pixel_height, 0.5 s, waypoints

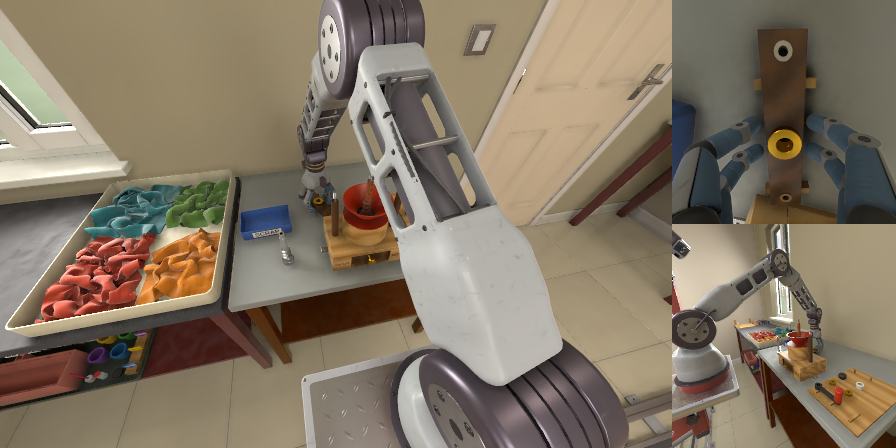R -64 560 627, 0 100 0, 83 0 56, 50, tips 18 -33 146, 18 33 147, -18 33 147, -18 -32 146. Camera 583, 0 73 68, 100 0 0

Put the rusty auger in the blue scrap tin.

R317193067500502500485t500506500i500494500m500495500r500505500
